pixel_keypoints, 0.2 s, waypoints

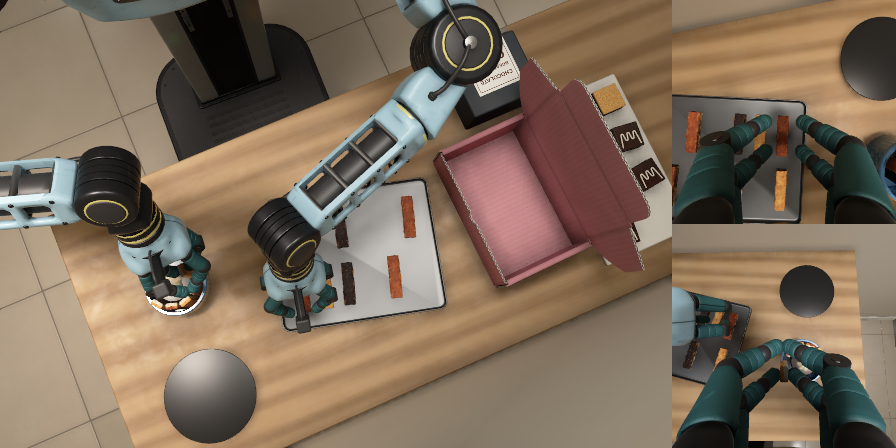R -209 74 882, 17 52 84, -92 39 -6, 0, tips 19 -8 130, 19 6 130, -19 11 132, -19 -11 132. L -53 111 968, 4 45 89, -98 18 -4, 24, tips 19 20 131, 19 -20 131, -19 -21 131, -19 21 131. Base. Camera 1060, 1 -13 -99

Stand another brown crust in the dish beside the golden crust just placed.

R314514507355575506342584506t500502499i500497499m500493497r500507498 L456563510452613509478606508t500500500i500499499m500500500r500500500 B500500500
